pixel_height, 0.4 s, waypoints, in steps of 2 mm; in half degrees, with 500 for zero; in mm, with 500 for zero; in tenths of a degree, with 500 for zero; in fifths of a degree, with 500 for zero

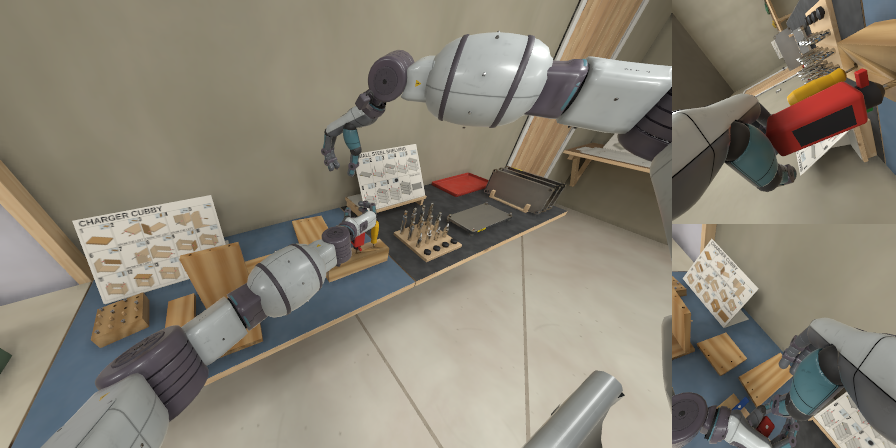R 16 234 627, 0 100 1, -75 -1 66, 46, tips 21 24 153, 30 91 155, 6 91 154. L 73 441 731, -20 7 98, -97 9 -21, 29, tips 21 -33 154, 30 -83 155, 5 -83 155. Base. Head -27 35. Camera 1451, 0 57 82, 100 0 0

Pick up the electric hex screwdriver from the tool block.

R341166609t500500500 L353225465499501500499t499499499i500500500 B500500500
